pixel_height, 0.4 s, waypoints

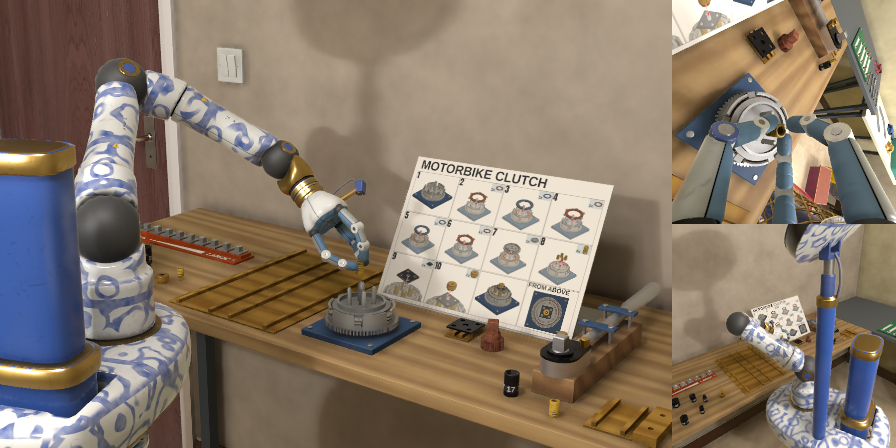R 40 562 1684, 59 63 -50, -38 -34 -86, 13, tips 0 -16 146, 10 6 145, -13 8 146. Base. Camera 693, 0 28 96, 100 0 0

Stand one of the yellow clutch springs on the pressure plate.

R358261124500500500487t500504499i500501500m501496499
